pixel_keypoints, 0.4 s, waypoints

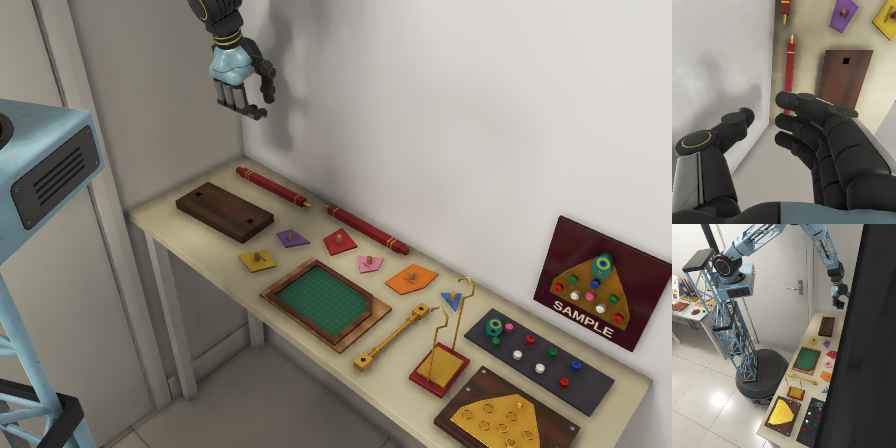R -193 -268 1346, 16 64 75, -62 66 -43, 28, tips 0 -53 176, 30 -2 169, 0 -2 169, -30 -2 169. Camera 1635, 1 -79 -61

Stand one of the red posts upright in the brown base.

R405322551424374546413388549t500500500i500500500m500500500r500500500
